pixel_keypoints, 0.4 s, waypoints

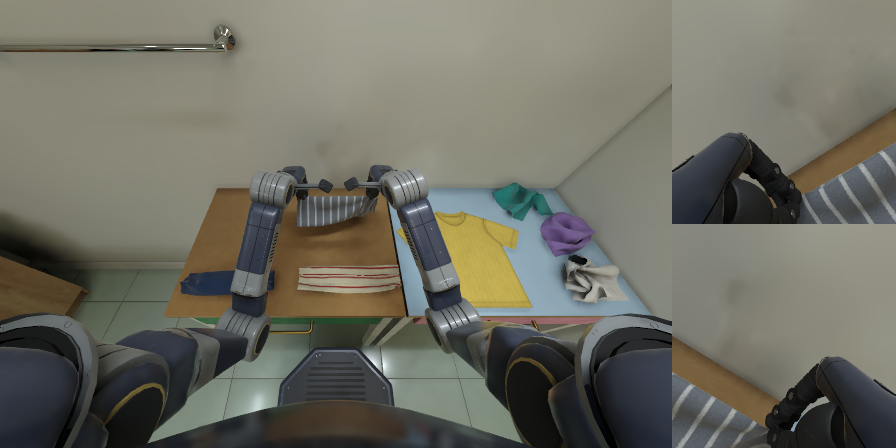R 106 -95 672, -9 38 92, 2 -92 39, 0, tips 15 35 125, 24 45 124, 7 48 125, -10 43 56, -22 42 51. L -98 -91 671, 6 39 92, 2 92 -39, 0, tips 15 -37 123, 23 -46 124, 5 -50 125, -10 -43 56, -22 -42 51. Base. Head 0 54. Camera 1448, 0 -58 -82

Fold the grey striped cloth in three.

R544429523533457533533443528t501513496i498498499m499495497r500500500l500500500 L458431523467458533468445528t500494498i499502499m500503498r500500500l500500500 B500500500 E499500
